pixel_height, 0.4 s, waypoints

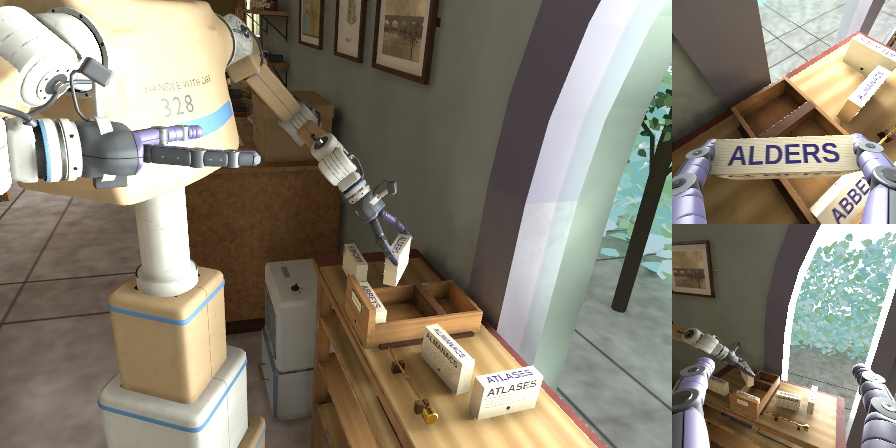R -131 146 552, 80 7 60, 60 -2 -80, 126, tips 0 -74 146, 0 74 147. L 176 485 1000, 66 71 -24, -35 0 -94, 119, tips 0 68 147, 0 -68 148. Base. Camera 667, 2 40 92, 100 -5 0

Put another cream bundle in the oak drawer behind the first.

R215144521500500500500 L394259176500437501485t500475503i500540503 B500500500
